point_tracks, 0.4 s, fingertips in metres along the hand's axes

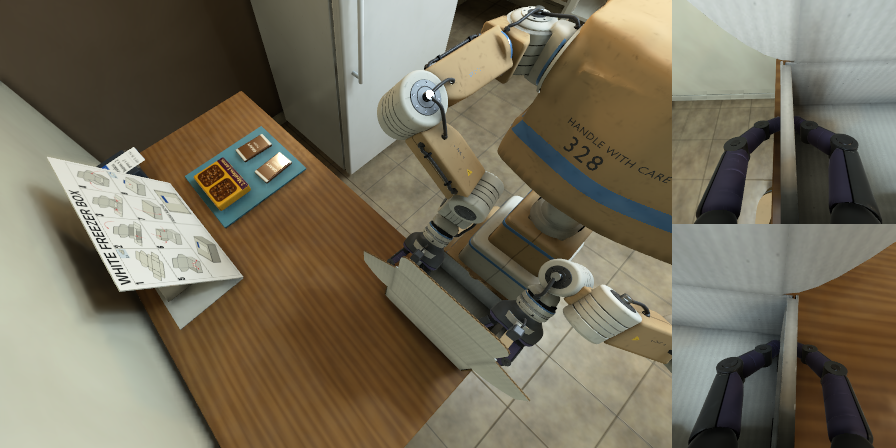R 143 145 729, -48 75 45, -69 -64 33, 4, tips 0 -10 146, 0 10 146. L 299 280 641, -47 77 42, -67 -63 39, 4, tips 0 14 145, 0 -6 145. Base. Camera 1574, -8 -45 -89
0: (424.8, 247.4, 0.675)
1: (398.1, 286.6, 0.725)
2: (390.6, 279.7, 0.733)
3 thumb: (0.000, -0.010, 0.146)
4 index: (0.000, 0.010, 0.146)
10: (517.8, 319.0, 0.590)
11: (471.7, 350.8, 0.646)
12: (481.3, 359.8, 0.636)
13 thumb: (0.000, 0.014, 0.145)
14 index: (0.000, -0.006, 0.145)
base: (0.000, 0.000, 0.000)

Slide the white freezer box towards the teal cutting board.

0: (423.1, 254.7, 0.668)
1: (395.6, 293.8, 0.717)
2: (389.2, 287.9, 0.723)
3 thumb: (0.000, 0.005, 0.138)
4 index: (0.000, -0.012, 0.135)
10: (519.1, 328.1, 0.582)
11: (473.3, 360.8, 0.635)
12: (481.6, 368.5, 0.627)
13 thumb: (0.000, 0.002, 0.139)
14 index: (0.000, 0.015, 0.134)
